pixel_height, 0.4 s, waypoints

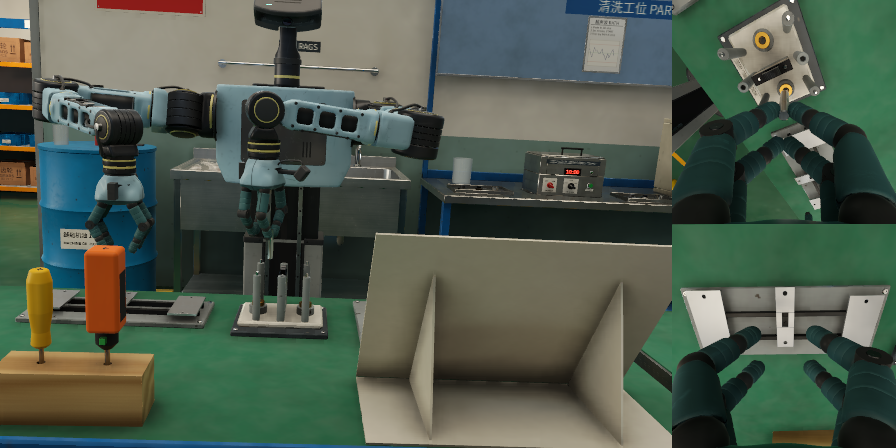R -398 289 1161, 0 100 0, 100 0 3, 39, tips 18 -28 131, 19 27 131, -19 27 131, -19 -27 131. L -125 243 1132, 1 100 0, -39 1 -92, 5, tips 18 11 131, 19 -11 131, -19 -6 130, -19 6 130. Base. Camera 415, 1 19 98, 100 -5 0

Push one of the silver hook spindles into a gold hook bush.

R121242126500499500501t500500500i500501500m500501500r500500500 L251257115500497501495t500493497i500511495m500507497r500493496 B500500500
